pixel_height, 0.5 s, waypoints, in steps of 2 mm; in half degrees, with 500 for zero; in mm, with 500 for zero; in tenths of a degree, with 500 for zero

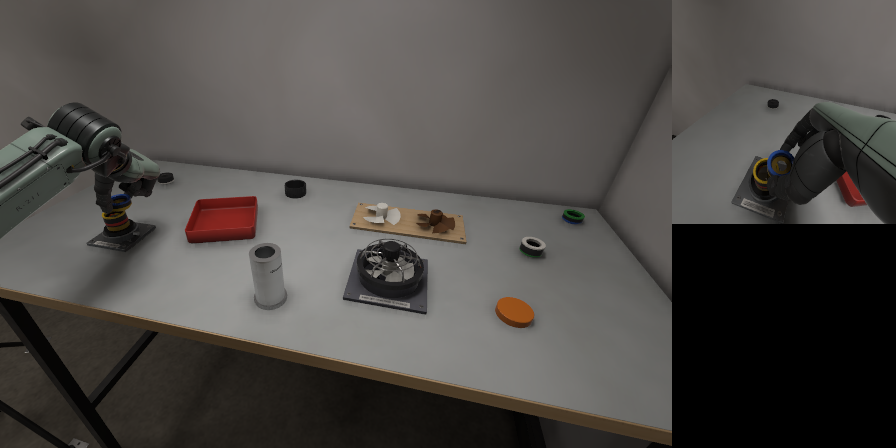R -459 350 637, -48 87 12, 25 0 97, 24, tips 20 25 149, 20 84 150, 8 54 76, -13 52 68. Base. Camera 1312, 1 54 84, 100 -1 0

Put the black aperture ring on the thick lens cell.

R110201475502500507485t501513498i502487497m500500500r500500500 B500500500
